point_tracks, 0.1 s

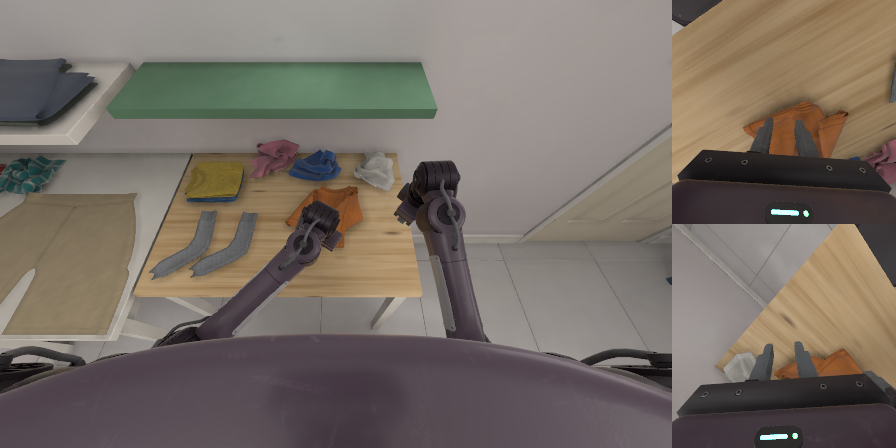R 193 -27 677, 0 29 96, -66 72 -22, 30. L -51 47 740, -9 28 96, -83 -56 8, 30. Base. Head 0 58. Camera 719, 0 -53 -85
0: (419.5, 195.8, 0.563)
1: (410.6, 206.8, 0.683)
2: (399.8, 219.7, 0.672)
10: (319.3, 228.4, 0.625)
11: (311.2, 234.0, 0.742)
12: (325.0, 243.4, 0.738)
base: (0.000, 0.000, 0.000)
head: (-0.001, 1.013)

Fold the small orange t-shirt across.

0: (419.5, 195.9, 0.563)
1: (410.6, 206.8, 0.683)
2: (399.9, 219.7, 0.672)
10: (326.5, 228.3, 0.632)
11: (316.8, 235.6, 0.747)
12: (331.8, 242.7, 0.745)
